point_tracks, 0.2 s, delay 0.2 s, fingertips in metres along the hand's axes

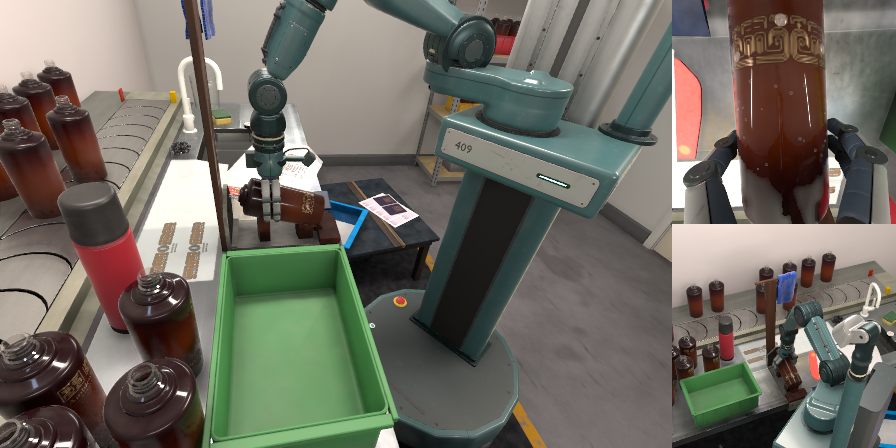R -137 -44 732, -8 81 58, 20 59 -79, 81, tips 0 -47 123, 10 48 123, -10 48 123. Camera 492, 8 -81 -58
0: (267.9, 148.7, 0.662)
1: (268.7, 189.7, 0.772)
2: (271.0, 215.6, 0.693)
3 thumb: (0.000, -0.047, 0.123)
4 index: (0.010, 0.048, 0.123)
5 middle: (-0.010, 0.048, 0.123)

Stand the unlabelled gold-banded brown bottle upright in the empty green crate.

0: (265.9, 155.9, 0.669)
1: (266.9, 196.6, 0.775)
2: (268.8, 220.5, 0.703)
3 thumb: (0.000, -0.045, 0.123)
4 index: (0.010, 0.040, 0.123)
5 middle: (-0.010, 0.040, 0.123)
